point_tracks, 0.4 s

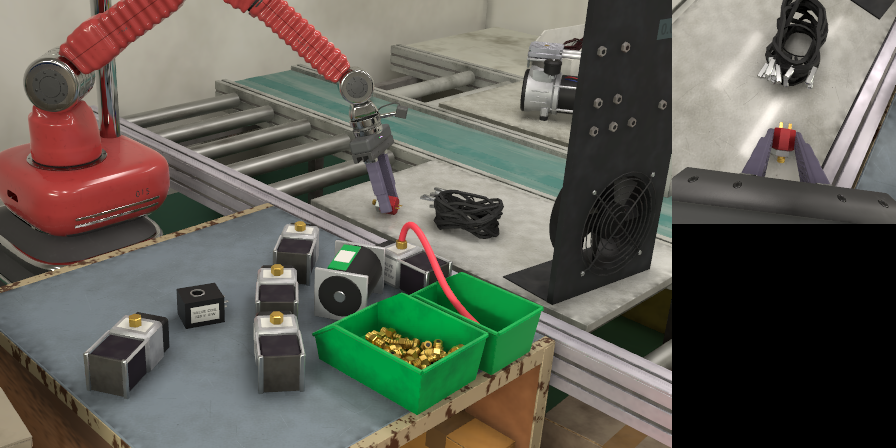R 118 -46 2086, 28 92 27, -40 37 -84, 36. Camera 838, 3 -91 -41
0: (373.7, 151.5, 2.053)
1: (392.7, 198.0, 2.109)
2: (383.7, 206.8, 2.062)

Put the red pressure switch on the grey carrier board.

0: (373.5, 151.7, 2.054)
1: (395.5, 195.3, 2.125)
2: (380.3, 210.1, 2.046)
